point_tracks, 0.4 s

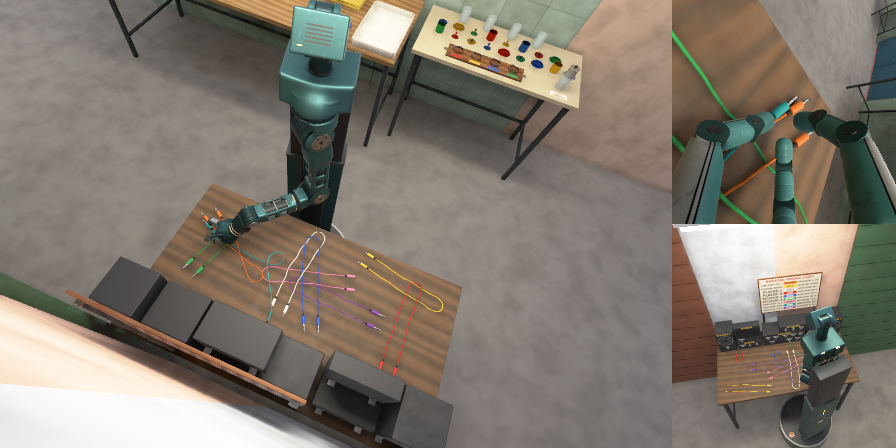R -496 14 1428, -71 -12 69, 25 -96 9, 23, tips 0 -20 153, 17 10 153, -17 10 153. Base. Camera 1374, 11 -47 -88
0: (228.4, 230.5, 1.345)
1: (212.1, 231.5, 1.426)
2: (215.1, 221.4, 1.430)
3: (0.000, -0.020, 0.153)
4: (0.017, 0.010, 0.153)
5: (-0.017, 0.010, 0.153)
base: (0.000, 0.000, 0.000)

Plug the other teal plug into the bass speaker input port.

0: (232.6, 234.8, 1.362)
1: (216.0, 232.2, 1.442)
2: (220.2, 222.5, 1.445)
